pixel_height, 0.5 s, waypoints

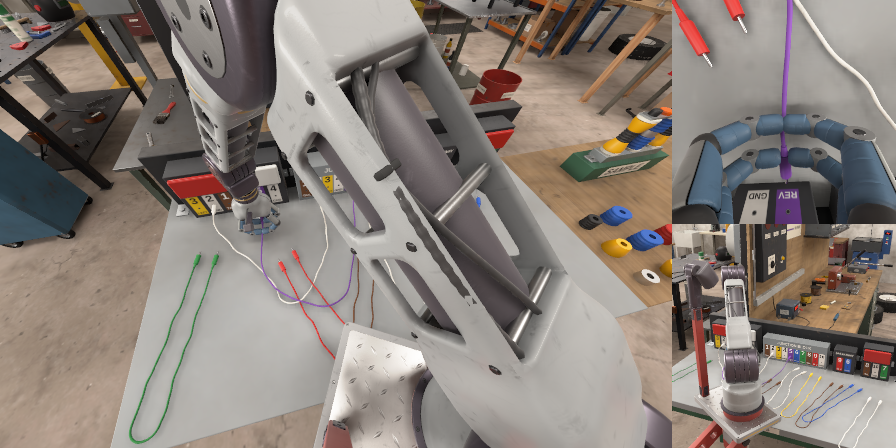R -218 557 374, 0 100 3, -98 0 -19, 0, tips 19 -6 129, 18 6 129, -18 11 129, -18 -10 129. Base. Head 16 55. Camera 594, 0 82 57, 100 0 0

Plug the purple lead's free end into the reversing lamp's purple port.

R262216035499501500501t500516487i500474478m500475481r500526481 B500500500
